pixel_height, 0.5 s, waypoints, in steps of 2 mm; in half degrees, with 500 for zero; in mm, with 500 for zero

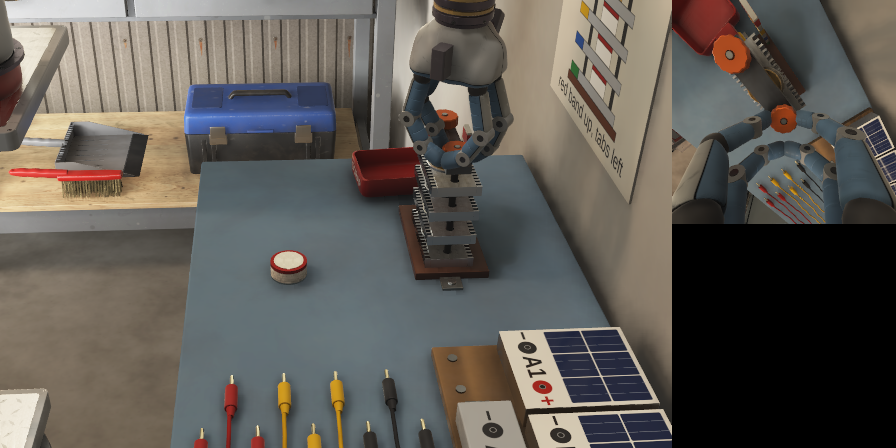R 129 456 851, 1 100 0, 86 0 -51, 21, tips 19 -18 145, 18 19 145, -18 5 140, -18 -5 140. Camera 1455, 1 54 84, 100 -1 0

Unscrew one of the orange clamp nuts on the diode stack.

R468151500499366500485t500536478i502453466m500469478r500531478
